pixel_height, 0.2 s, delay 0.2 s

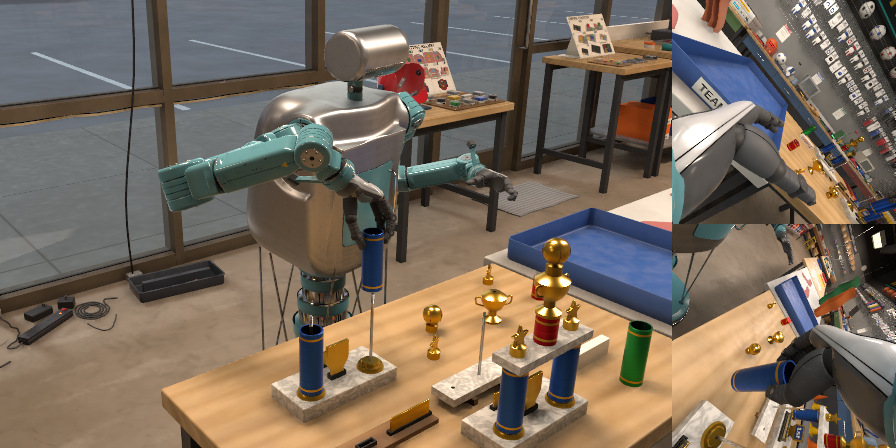R 75 540 1306, 20 95 -24, 77 0 63, 34, tips 15 21 124, 21 71 125, 5 71 125. L 430 631 1903, -40 -3 -92, -91 -14 40, 96, tips 15 12 123, 21 -106 124, 4 -106 125. Base. Camera 781, 0 36 93, 100 -1 0

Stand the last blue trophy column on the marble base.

R373219309500519500485t502527493i499482495m500493498 L489187149
